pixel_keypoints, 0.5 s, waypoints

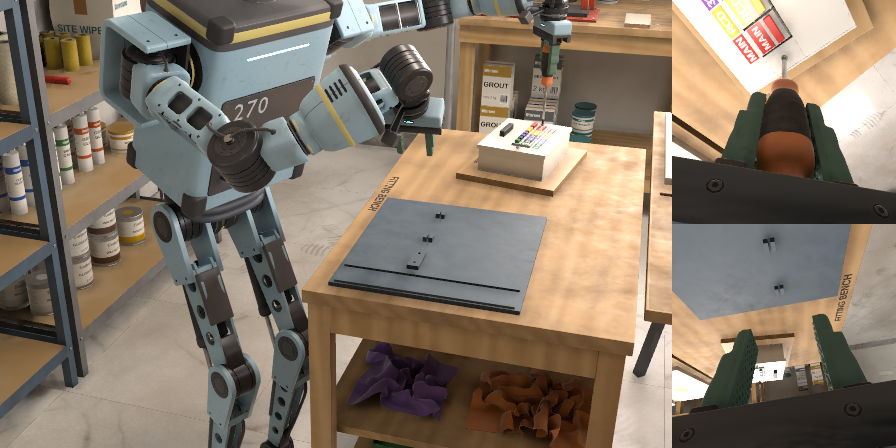R 146 -142 1654, 15 52 84, -97 -10 23, 44. L 523 -386 2206, 1 90 43, -24 -41 88, 29. Base. Camera 1678, -1 -90 -43

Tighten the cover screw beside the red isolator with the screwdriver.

R573323500 L714189499706261492714263506 B500500500
